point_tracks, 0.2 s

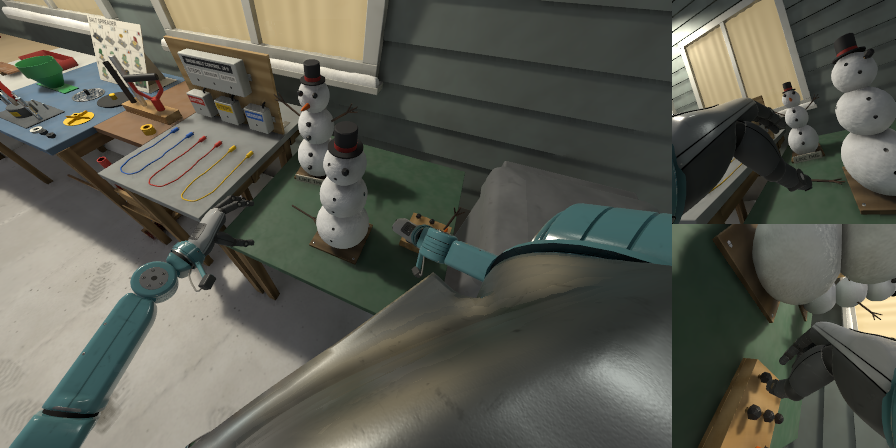R 240 32 747, 42 16 89, -69 -59 43, 18, tips 15 24 124, 15 70 126, 6 43 74. L -225 -3 575, 54 -5 84, 3 100 4, 85, tips 15 3 125, 21 -97 126, 4 -96 125. Base. Head -33 54. Camera 702, 0 -59 -81
0: (401.4, 227.5, 0.640)
1: (411.7, 236.1, 0.739)
2: (402.3, 229.2, 0.755)
3: (0.015, 0.024, 0.124)
4: (0.015, 0.070, 0.126)
5: (0.006, 0.043, 0.074)
10: (198.3, 224.7, 0.474)
11: (248.4, 242.3, 0.577)
12: (246.6, 201.6, 0.573)
13: (0.015, 0.003, 0.125)
14: (0.021, -0.097, 0.126)
15: (0.004, -0.096, 0.125)
base: (0.000, 0.000, 0.000)
head: (-0.577, 0.942)

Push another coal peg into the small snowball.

0: (402.0, 228.0, 0.646)
1: (412.0, 236.6, 0.745)
2: (402.6, 229.7, 0.761)
3: (0.015, 0.023, 0.124)
10: (198.2, 224.7, 0.474)
11: (248.3, 242.4, 0.577)
12: (246.5, 201.5, 0.573)
13: (0.015, 0.003, 0.124)
head: (-0.575, 0.942)
